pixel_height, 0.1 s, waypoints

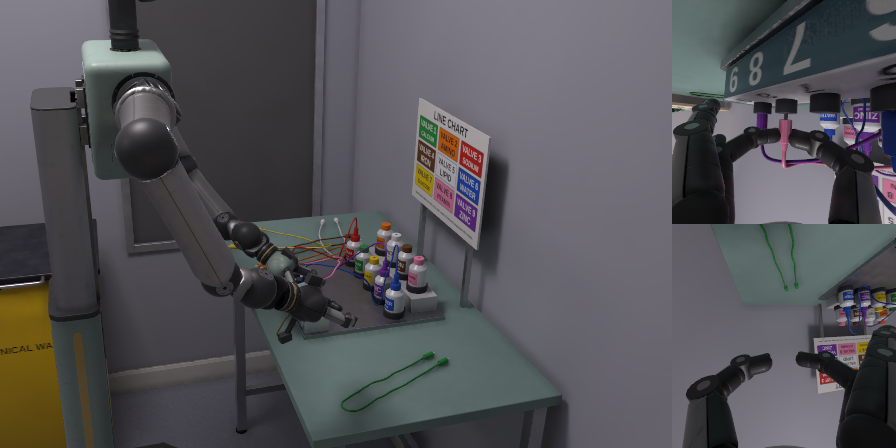R 44 766 1353, 75 47 47, -54 1 84, 24, tips 0 -22 129, 23 99 132, 0 20 131, -23 102 129. L -27 906 1697, 78 49 -39, 45 -2 89, 7, tips 0 14 129, 23 -78 145, 0 -11 132, -23 -78 145. Base. Camera 993, 1 39 92, 100 -3 0

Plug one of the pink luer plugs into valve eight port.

R345312228500500500501t500500500i500504496m500500500r500499500 L311294082501500501493t500484488i500501500m500525480r500501500 B501500500
